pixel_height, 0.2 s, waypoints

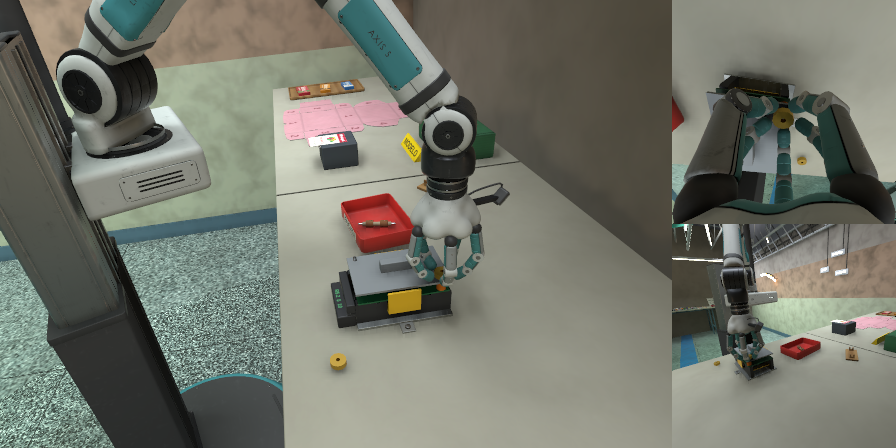R 140 462 577, 0 100 0, -60 0 -80, 31, tips 0 -25 146, 22 -8 146, 13 18 146, -14 19 146, -23 -8 146. Base. Camera 555, -5 52 85, 100 9 0

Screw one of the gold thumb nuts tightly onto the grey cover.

R441269093500448500502t500500501i502500501m501502501r499501500l499499500 B500500500
